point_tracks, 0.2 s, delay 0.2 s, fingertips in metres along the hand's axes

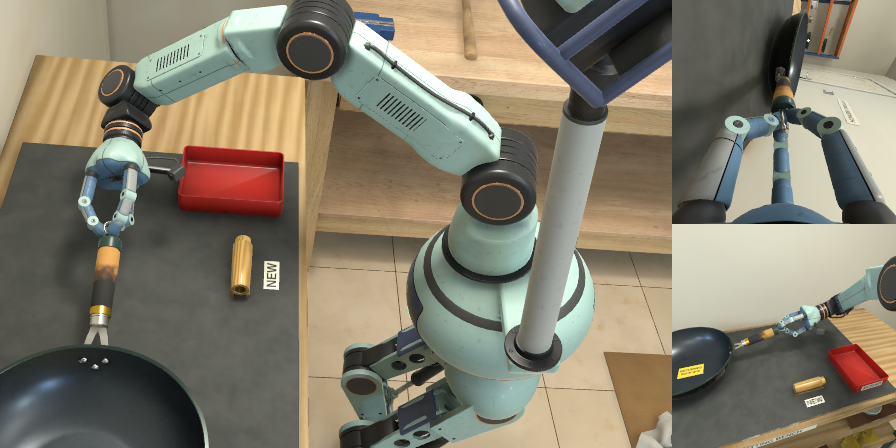R -335 8 1286, 1 87 -49, -27 -47 -84, 0, tips 0 -5 143, 9 6 147, -9 0 144. Base. Camera 1102, 13 -69 -72
0: (118.6, 160.9, 1.345)
1: (112.3, 231.6, 1.294)
2: (105.7, 225.2, 1.277)
3 thumb: (0.000, -0.005, 0.143)
4 index: (0.009, 0.006, 0.147)
5 middle: (-0.009, 0.000, 0.144)
base: (0.000, 0.000, 0.000)

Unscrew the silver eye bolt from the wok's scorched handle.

0: (117.3, 159.3, 1.343)
1: (103.6, 231.6, 1.296)
2: (112.2, 223.1, 1.273)
3 thumb: (0.000, 0.004, 0.137)
4 index: (-0.014, -0.008, 0.129)
5 middle: (0.010, -0.007, 0.131)
